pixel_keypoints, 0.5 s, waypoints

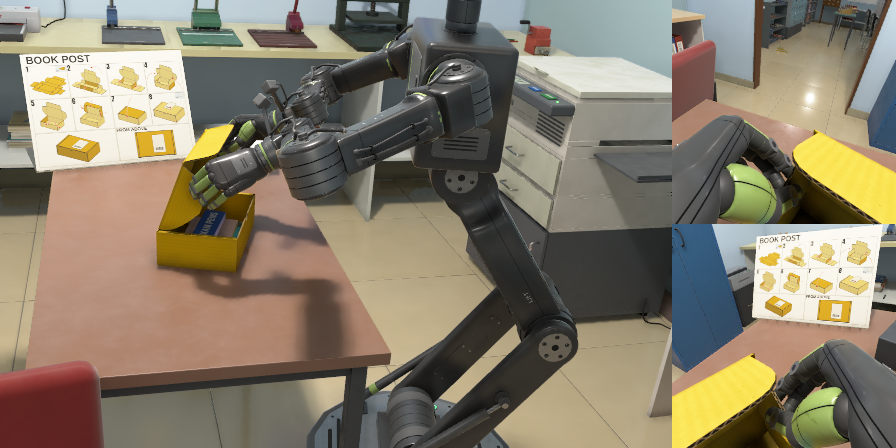R -251 -156 1767, -69 72 -1, -51 -47 72, 1, tips 18 40 124, 21 59 126, 4 53 124, -12 50 121, -28 52 110. L -263 -68 1565, -65 45 61, 60 -19 78, 1, tips 18 -40 124, 21 -58 126, 5 -54 124, -12 -51 122, -28 -52 109. Base. Camera 762, 8 -91 -40

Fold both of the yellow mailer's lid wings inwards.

R434357509394414507392409504t496508497i499489496m500500500r499501500l500500500 L412431508377467506371468509t495492497i500510497m500500500r500500500l500500500 B500500500
